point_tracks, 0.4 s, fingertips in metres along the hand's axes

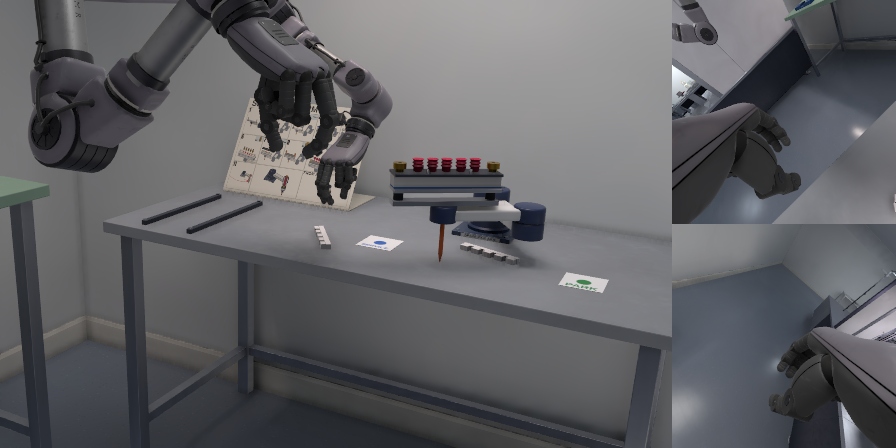R -46 -91 861, -3 96 28, 89 15 -43, 32, tips 15 23 124, 23 71 125, 5 71 125, -11 40 66, -27 37 59. L -1 -61 1645, -2 96 28, 62 -20 76, 40, tips 15 -19 124, 23 -74 125, 5 -74 126, -11 -40 66, -27 -38 59. Base. Camera 564, 3 -96 -28
0: (295.0, 31.7, 0.827)
1: (273.8, 139.2, 0.872)
2: (314.1, 144.1, 0.849)
3 thumb: (0.015, 0.023, 0.124)
4 index: (0.023, 0.071, 0.125)
5 middle: (0.005, 0.071, 0.125)
6 ring: (-0.011, 0.040, 0.066)
7 little: (-0.027, 0.037, 0.059)
10: (335.6, 139.1, 1.611)
11: (342.9, 192.0, 1.668)
12: (325.6, 196.9, 1.622)
13 thumb: (0.015, -0.019, 0.124)
14 index: (0.023, -0.074, 0.125)
15 middle: (0.005, -0.074, 0.126)
16 ring: (-0.011, -0.040, 0.066)
17 little: (-0.027, -0.038, 0.059)
base: (0.000, 0.000, 0.000)

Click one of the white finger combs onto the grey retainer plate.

0: (295.0, 31.8, 0.827)
1: (273.7, 139.2, 0.872)
2: (314.1, 144.2, 0.849)
4 index: (0.023, 0.070, 0.125)
6 ring: (-0.012, 0.040, 0.065)
7 little: (-0.027, 0.038, 0.059)
10: (328.6, 152.3, 1.704)
11: (339.3, 203.4, 1.749)
12: (314.9, 205.3, 1.726)
14 index: (0.022, -0.074, 0.125)
